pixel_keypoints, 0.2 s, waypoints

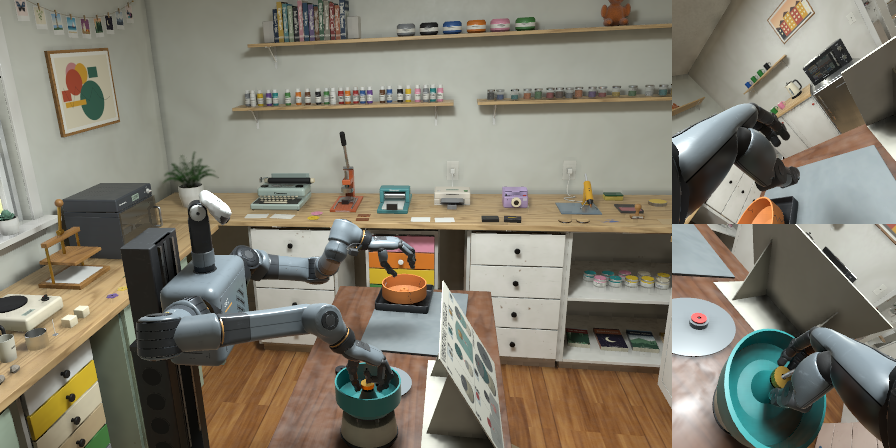R 79 389 1394, 4 95 31, 99 -7 9, 36, tips 16 21 124, 26 73 125, 6 73 125, -13 40 66. L 207 137 1796, 49 82 30, -87 49 9, 44, tips 16 -17 123, 26 -77 125, 6 -77 125, -15 -77 121. Base. Camera 943, -5 -95 -31

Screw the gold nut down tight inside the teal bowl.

R530672499523742494540733505t500500500i500500500m500500500r500500500 L547518500555572500575556500t500500500i500500501r500500500 B500500500
